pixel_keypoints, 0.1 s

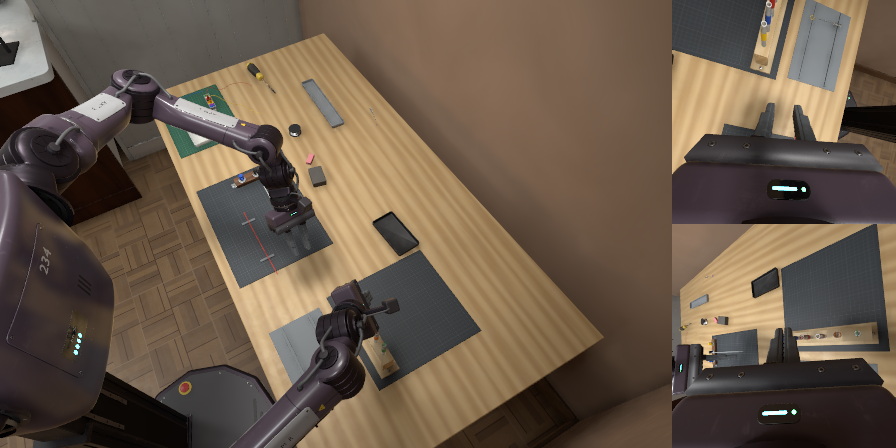R 66 161 953, 29 -12 95, 44 90 -2, 1. L -89 60 1103, 24 86 45, -79 44 -42, 26. Base. Camera 1905, -5 -55 -83

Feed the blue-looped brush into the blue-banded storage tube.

R515634504527604503530612504 L451472500 B500500500
